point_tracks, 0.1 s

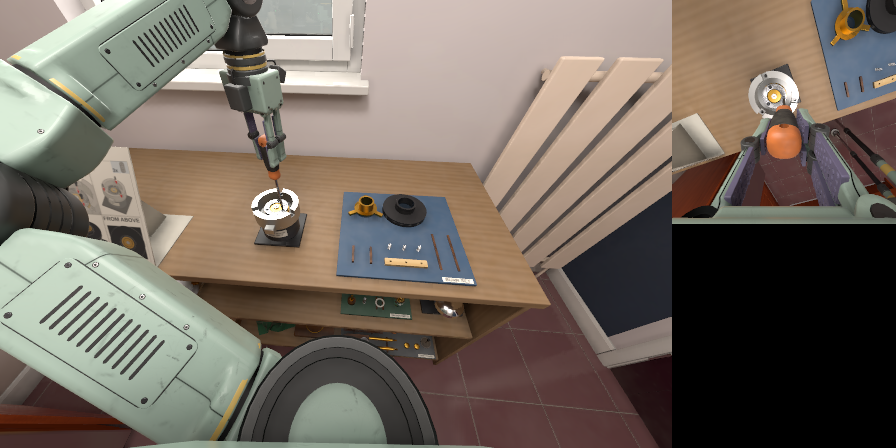R -142 -151 473, 0 67 74, 90 33 -30, 31. Base. Camera 521, 0 -67 -74
0: (252.0, 88.0, 0.384)
1: (257.9, 148.8, 0.480)
2: (277.4, 154.5, 0.465)
base: (0.000, 0.000, 0.000)

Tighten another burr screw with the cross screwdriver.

0: (252.3, 87.3, 0.383)
1: (257.9, 151.5, 0.471)
2: (277.8, 150.8, 0.473)
